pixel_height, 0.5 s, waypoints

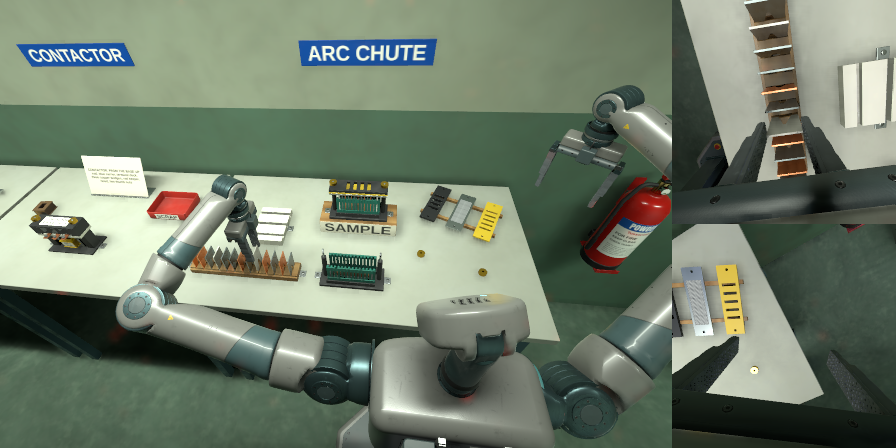R 611 646 696, 0 100 0, 73 0 -68, 128. L -313 813 654, 0 100 0, 14 0 99, 50. Base. Camera 923, -4 73 68, 100 6 0

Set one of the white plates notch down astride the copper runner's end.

L257232203500500500490 B500500500
